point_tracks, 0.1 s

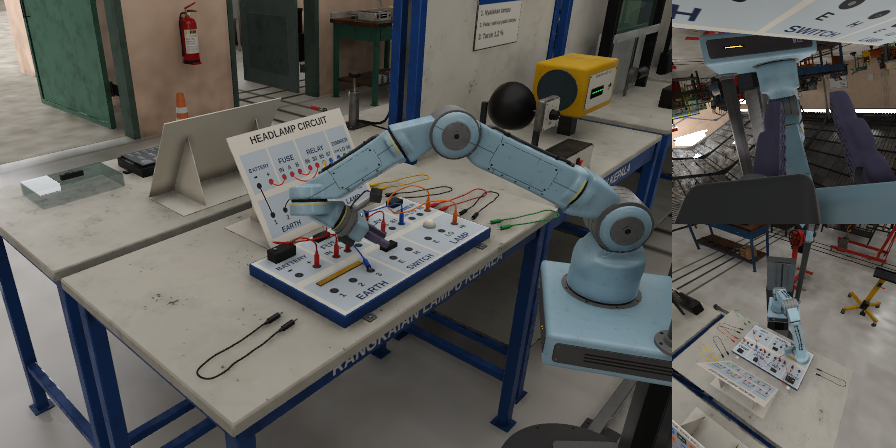R 104 40 1278, 83 46 30, -10 -42 90, 32. Base. Camera 666, 0 -90 -43
0: (336.9, 215.6, 1.241)
1: (383.9, 246.2, 1.254)
2: (379.9, 235.7, 1.301)
base: (0.000, 0.000, 0.000)

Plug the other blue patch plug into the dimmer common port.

0: (336.3, 209.3, 1.266)
1: (379.7, 244.6, 1.257)
2: (381.7, 234.3, 1.303)
